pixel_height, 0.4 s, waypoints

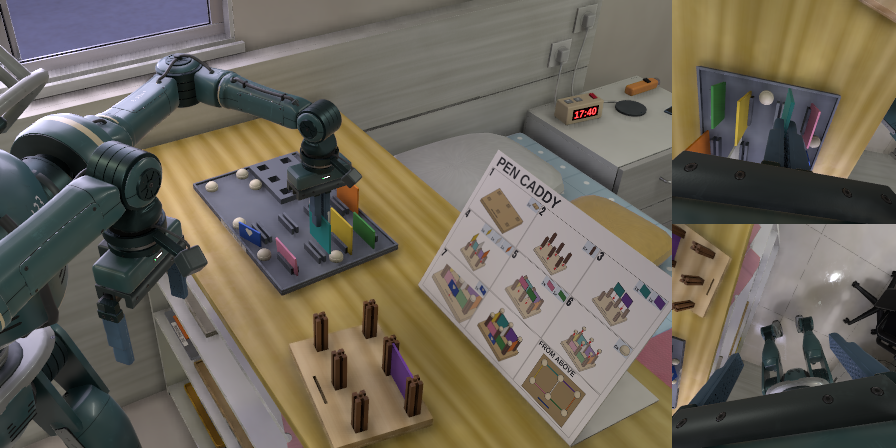R -218 648 663, 0 100 0, -37 0 -93, 110. L -25 860 1152, 0 100 0, -86 0 -50, 3. Base. Camera 980, 0 60 80, 100 -1 0

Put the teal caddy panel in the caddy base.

R152319332 L353241175500512500497 B500500500
